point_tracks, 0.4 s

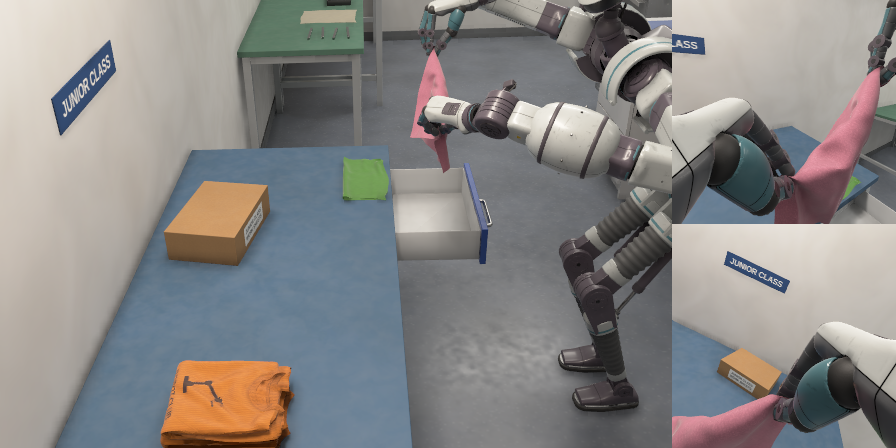R 256 -461 1950, -28 90 33, -96 -25 -13, 0, tips 21 50 154, 25 65 155, 7 60 154. L 261 -241 1845, 2 28 96, 91 39 -13, 0, tips 21 -51 151, 29 -68 154, 6 -65 152. Base. Camera 1892, -4 -86 -51
0: (446.9, 2.5, 1.910)
1: (435.6, 49.1, 1.951)
2: (428.4, 47.0, 1.949)
3: (0.021, 0.050, 0.154)
4: (0.025, 0.065, 0.155)
5: (0.007, 0.060, 0.154)
10: (445.5, 105.8, 1.730)
11: (443.3, 128.0, 1.844)
12: (435.8, 125.0, 1.847)
13: (0.021, -0.051, 0.151)
14: (0.029, -0.068, 0.154)
15: (0.006, -0.065, 0.152)
base: (0.000, 0.000, 0.000)

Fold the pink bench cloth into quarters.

0: (446.9, 2.6, 1.910)
1: (435.6, 49.2, 1.952)
2: (428.4, 47.1, 1.949)
3: (0.025, 0.079, 0.142)
4: (0.028, 0.045, 0.146)
5: (0.007, 0.053, 0.150)
10: (445.5, 105.8, 1.730)
11: (443.2, 128.1, 1.844)
12: (435.8, 125.1, 1.847)
13: (0.024, -0.070, 0.143)
14: (0.029, -0.053, 0.148)
15: (0.007, -0.061, 0.150)
